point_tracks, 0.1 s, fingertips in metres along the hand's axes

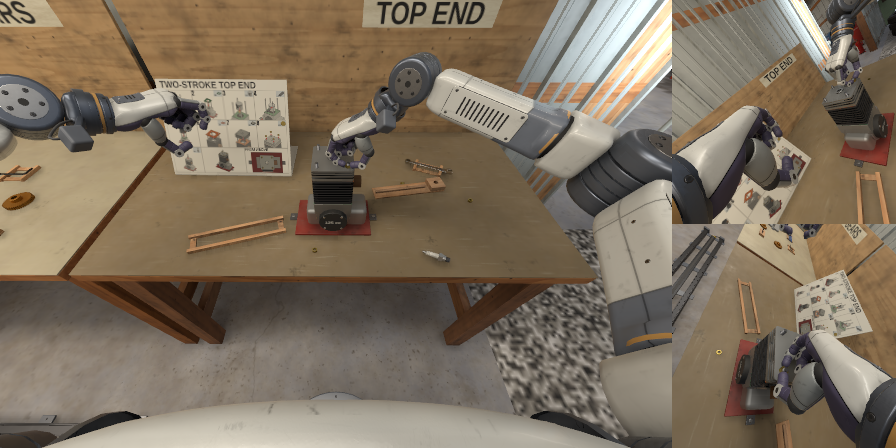R 28 -131 563, 1 64 77, -93 -28 24, 2, tips 18 35 105, 20 58 108, 7 44 63, -10 41 57, -22 41 51. L -280 -176 500, 36 28 89, -61 79 0, 20, tips 17 -22 106, 17 -71 108, 6 -43 74, -10 -40 66, -21 -39 59. Base. Head 0 50. Camera 565, 0 -64 -77
0: (349.1, 116.2, 0.470)
1: (351.6, 167.8, 0.560)
2: (342.8, 165.6, 0.566)
3 thumb: (0.018, 0.035, 0.105)
4 index: (0.020, 0.058, 0.108)
5 middle: (0.007, 0.044, 0.063)
6 ring: (-0.010, 0.041, 0.057)
7 little: (-0.022, 0.041, 0.051)
10: (135.6, 93.6, 0.393)
11: (193.1, 145.2, 0.500)
12: (205.0, 130.0, 0.500)
13 thumb: (0.017, -0.022, 0.106)
14 index: (0.017, -0.071, 0.108)
15 middle: (0.006, -0.043, 0.074)
16 ring: (-0.010, -0.040, 0.066)
17 little: (-0.021, -0.039, 0.059)
base: (0.000, 0.000, 0.000)
head: (-0.001, 0.879)

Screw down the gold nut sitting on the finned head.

0: (350.1, 116.7, 0.471)
1: (351.0, 169.0, 0.559)
2: (344.7, 165.2, 0.568)
3 thumb: (0.019, 0.040, 0.103)
4 index: (0.020, 0.050, 0.104)
5 middle: (0.007, 0.045, 0.062)
6 ring: (-0.010, 0.043, 0.056)
7 little: (-0.021, 0.041, 0.051)
10: (135.9, 93.5, 0.393)
11: (193.3, 145.3, 0.500)
12: (205.3, 129.8, 0.500)
13 thumb: (0.017, -0.022, 0.107)
14 index: (0.016, -0.072, 0.107)
head: (-0.002, 0.879)
